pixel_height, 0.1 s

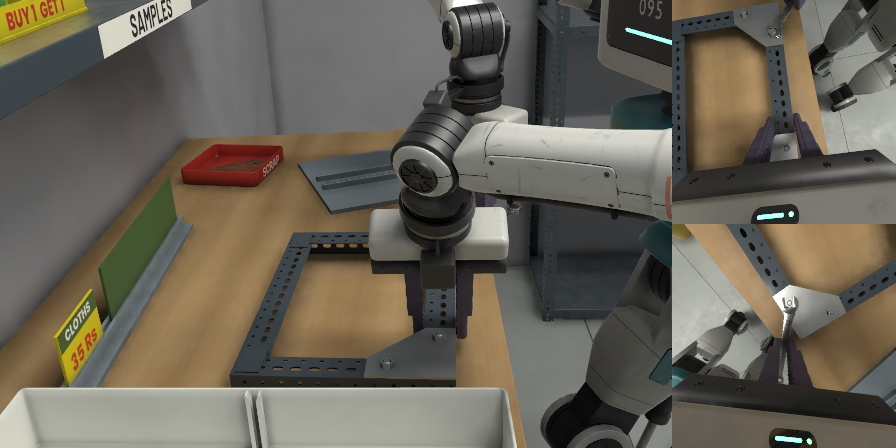R 161 428 927, 3 100 4, -65 -1 76, 13. L 83 448 713, 5 92 40, 99 0 -13, 35. Base. Camera 478, -3 41 91, 100 7 0

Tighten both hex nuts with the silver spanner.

R478222051500502500487 L440322030500498500466 B500500500
